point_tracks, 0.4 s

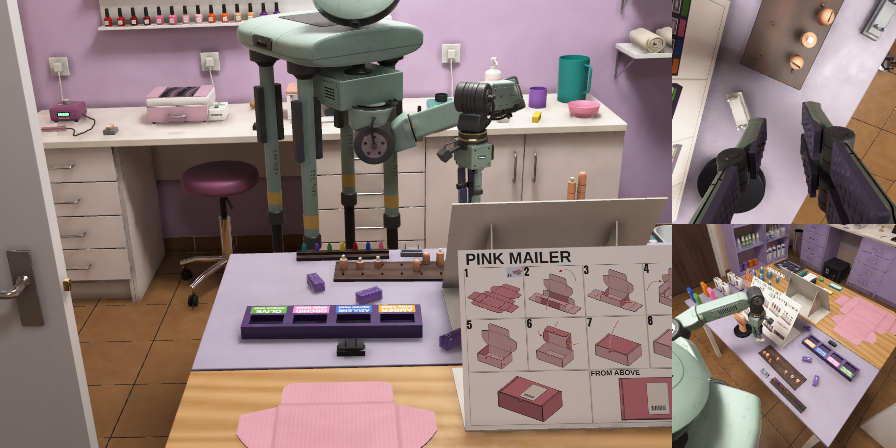R 314 -51 1837, 5 92 38, -34 -34 88, 27. Base. Camera 830, -4 -92 -38
0: (471.4, 151.4, 1.792)
1: (475.7, 204.4, 1.817)
2: (465.8, 198.0, 1.858)
base: (0.000, 0.000, 0.000)

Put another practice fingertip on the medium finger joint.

0: (434.1, 172.0, 1.821)
1: (438.4, 223.8, 1.846)
2: (429.4, 217.1, 1.887)
